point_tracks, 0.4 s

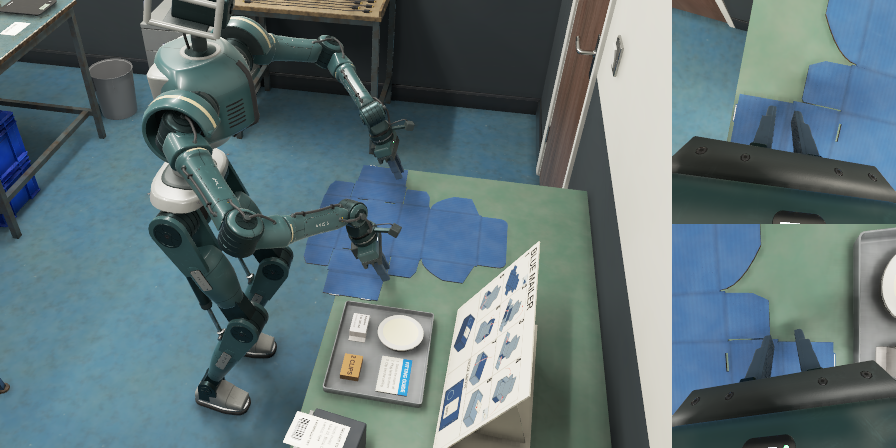R 124 120 1779, 42 70 57, -4 65 -76, 30. L 190 -157 2100, 41 76 51, -21 62 -75, 23. Base. Camera 2080, -1 -76 -65
0: (365.1, 237.6, 1.710)
1: (383.5, 263.3, 1.798)
2: (383.8, 276.9, 1.760)
10: (383.0, 138.6, 2.039)
11: (396.9, 175.2, 2.084)
12: (398.9, 167.2, 2.116)
base: (0.000, 0.000, 0.000)

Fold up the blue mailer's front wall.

0: (368.9, 226.6, 1.740)
1: (380.0, 246.6, 1.845)
2: (389.3, 258.3, 1.810)
10: (346.7, 148.6, 1.996)
11: (361.2, 184.8, 2.046)
12: (363.2, 178.5, 2.071)
